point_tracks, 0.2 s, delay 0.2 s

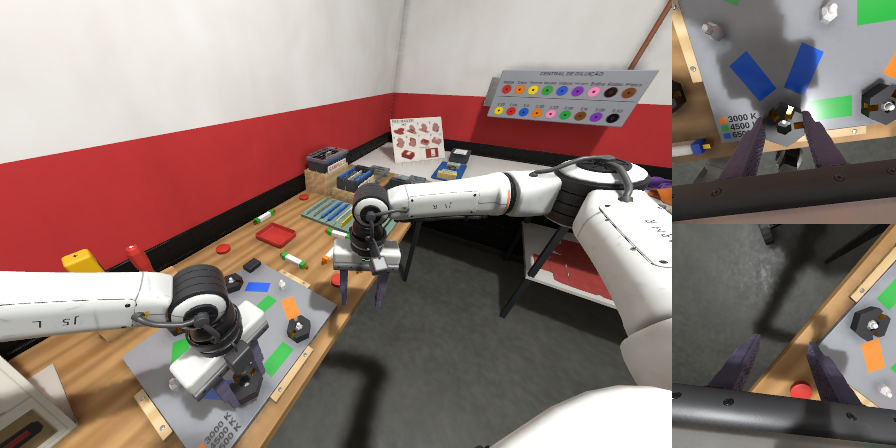R 60 180 535, 0 82 57, -100 -3 4, 68. L -171 303 426, 0 83 56, 54 -48 69, 51. Base. Head -26 34. Camera 546, 0 -83 -56
0: (363.8, 261.7, 0.467)
1: (378.5, 299.2, 0.533)
2: (341.6, 297.4, 0.537)
10: (228.0, 350.3, 0.359)
11: (259.4, 365.0, 0.451)
12: (228.8, 401.3, 0.402)
base: (0.000, 0.000, 0.000)
head: (-0.449, 0.600)

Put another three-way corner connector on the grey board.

10: (232.3, 357.9, 0.374)
11: (259.9, 372.8, 0.463)
12: (235.1, 403.1, 0.421)
